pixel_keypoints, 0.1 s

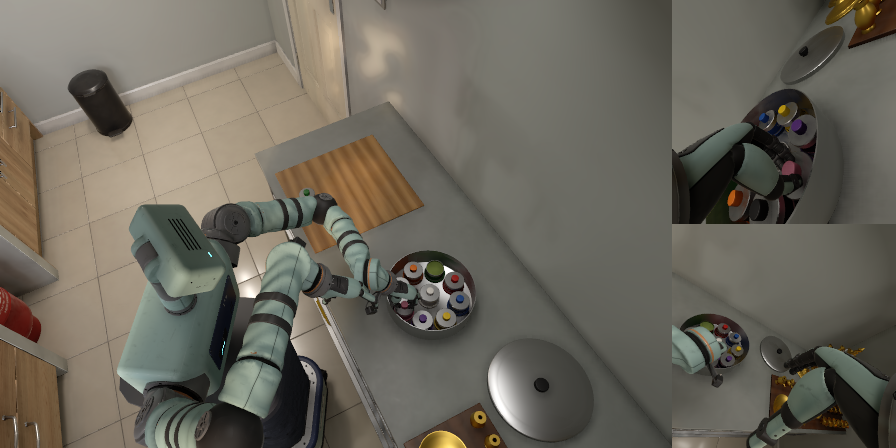R 27 162 936, 9 56 82, 99 2 -12, 81, tips 13 -10 103, 18 89 104, 3 90 105. L 192 224 1250, 9 56 82, -99 8 6, 14, tips 13 -24 104, 18 -51 105, 3 -51 105. Base. Camera 1232, -9 -56 -82

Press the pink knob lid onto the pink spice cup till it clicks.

L569592506563620505571620506t500492498i500505499m500503499 B500500500
